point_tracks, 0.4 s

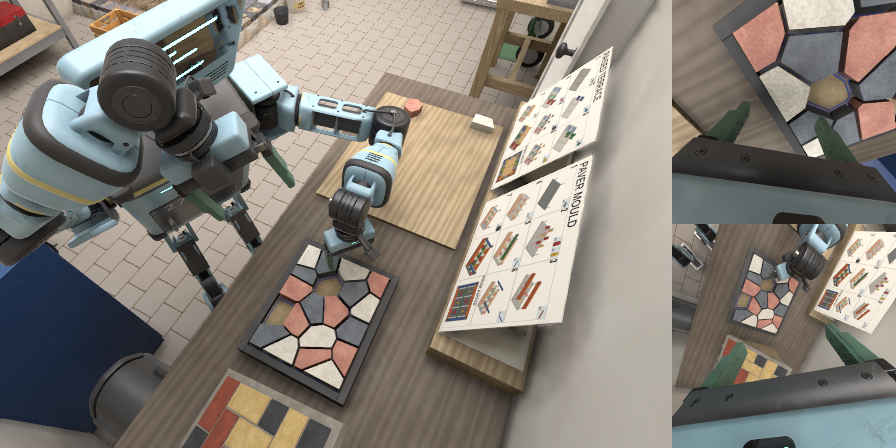R -124 -42 550, 38 48 79, 90 -40 -18, 110. L 32 85 956, 2 57 82, -92 32 -20, 90. Base. Camera 927, -1 -56 -83
0: (196.1, 140.7, 0.455)
1: (213.7, 212.2, 0.562)
2: (289.6, 175.6, 0.538)
10: (348.2, 230.3, 0.857)
11: (327.6, 263.7, 0.945)
12: (367.2, 248.9, 0.967)
base: (0.000, 0.000, 0.000)

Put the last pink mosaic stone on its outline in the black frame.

0: (196.2, 140.9, 0.455)
1: (213.7, 212.3, 0.562)
2: (289.6, 175.8, 0.538)
10: (364.7, 192.0, 0.920)
11: (345.4, 229.0, 1.003)
12: (378.8, 210.9, 1.036)
